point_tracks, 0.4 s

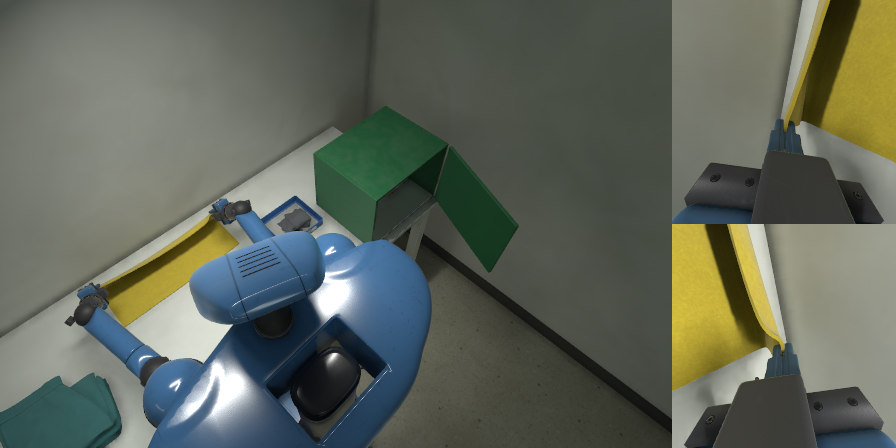R -507 -48 1682, -68 1 73, -42 -83 -38, 3. L -869 236 1474, -40 -21 89, 42 82 38, 3. Base. Camera 2270, 0 -59 -80
0: (226.9, 210.4, 1.595)
1: (214.1, 213.8, 1.687)
2: (211.2, 209.1, 1.678)
10: (91.4, 300.5, 1.366)
11: (98.0, 290.4, 1.478)
12: (93.9, 285.6, 1.469)
base: (0.000, 0.000, 0.000)

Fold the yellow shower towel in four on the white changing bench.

0: (232.8, 216.9, 1.587)
1: (220.6, 221.2, 1.680)
2: (217.9, 217.1, 1.674)
10: (97.5, 308.6, 1.359)
11: (104.7, 299.2, 1.472)
12: (101.1, 295.0, 1.466)
